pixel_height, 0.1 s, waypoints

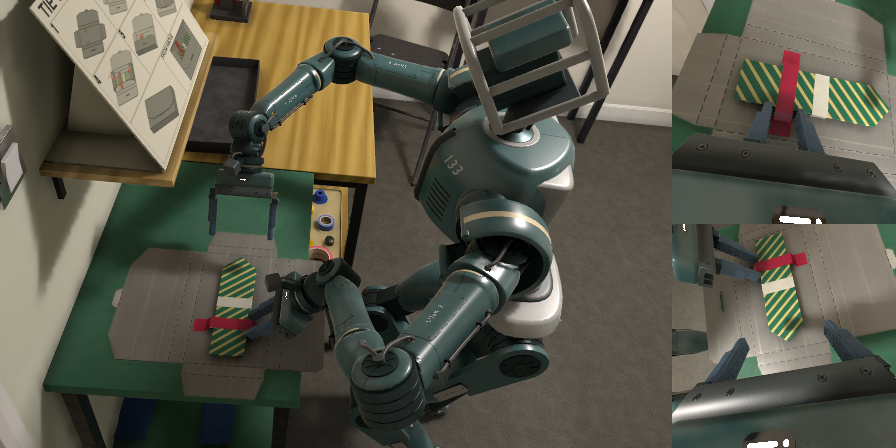R -96 903 856, -1 80 -60, -100 0 1, 105. L -53 969 682, -69 73 2, 3 0 100, 32. Base. Camera 989, 7 71 70, 99 -10 0

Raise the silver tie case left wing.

R241230087500500500500 L254322020500500499513 B500500500
